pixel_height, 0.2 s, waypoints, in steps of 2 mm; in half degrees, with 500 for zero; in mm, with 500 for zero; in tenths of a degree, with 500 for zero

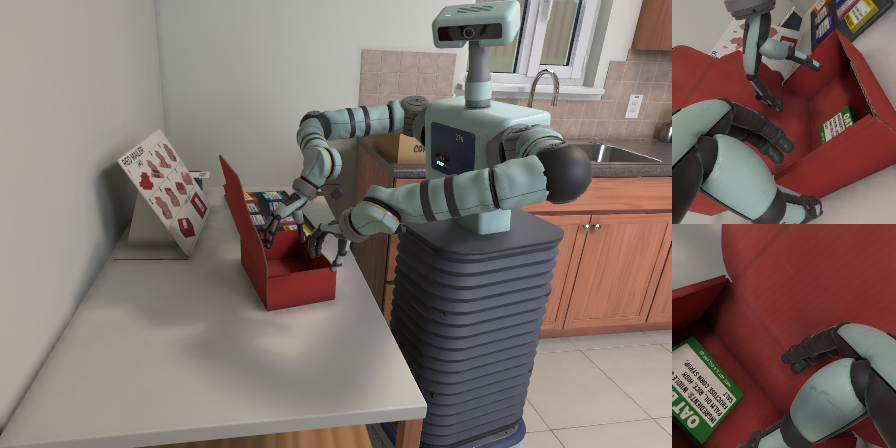R -98 449 1035, -1 100 0, -86 -1 -50, 76, tips 12 -4 105, 17 84 106, 4 84 105. L -3 422 886, -24 96 11, 66 25 -71, 40, tips 13 -13 105, 18 -66 105, 4 -66 106. Base. Camera 1359, 2 36 93, 100 -5 0

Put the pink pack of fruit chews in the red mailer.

R281230457501484499501t500498499i500500500m500500500 L324258468500500500499t500500500i500500500m500500500 B500500500
